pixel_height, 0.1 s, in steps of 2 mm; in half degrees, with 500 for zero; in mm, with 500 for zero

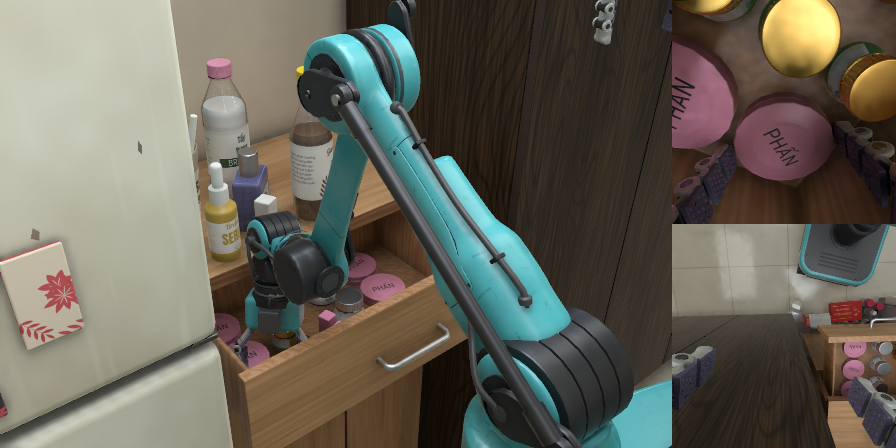R 441 340 1040, 0 100 0, -92 0 -40, 116. L -110 827 817, -3 97 -24, 99 0 -15, 92. Camera 1576, -1 54 84, 100 2 0

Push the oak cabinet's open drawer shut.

R636035618500500500500 L273363397500500500500
